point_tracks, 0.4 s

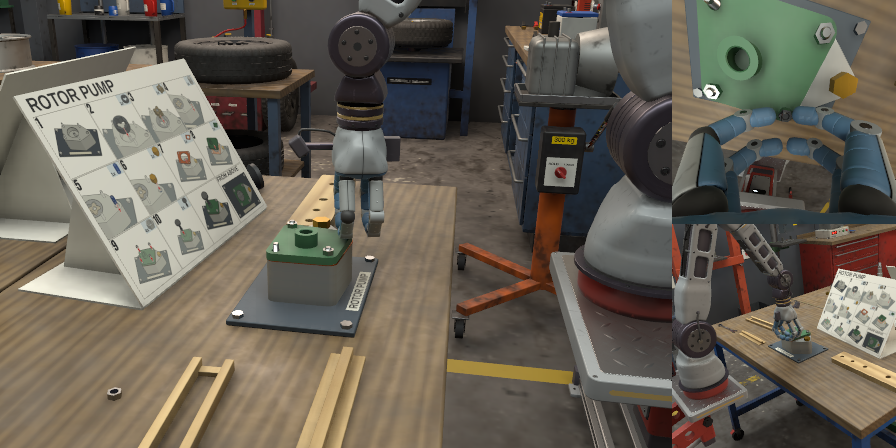R 28 14 920, -2 94 35, -8 -35 93, 16, tips 18 -15 131, 18 17 131, -18 10 128, -18 -10 128. Base. Camera 405, 1 -94 -34
0: (358.1, 146.9, 0.878)
1: (357.0, 238.2, 0.903)
2: (354.2, 228.6, 0.937)
3: (0.018, -0.015, 0.131)
4: (0.018, 0.017, 0.131)
5: (-0.018, 0.010, 0.128)
6: (-0.018, -0.010, 0.128)
base: (0.000, 0.000, 0.000)

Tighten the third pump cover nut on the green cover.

0: (350.4, 144.7, 0.892)
1: (359.5, 232.4, 0.926)
2: (337.1, 227.8, 0.941)
3: (0.018, -0.016, 0.131)
4: (0.018, 0.016, 0.131)
5: (-0.018, 0.014, 0.130)
6: (-0.018, -0.014, 0.130)
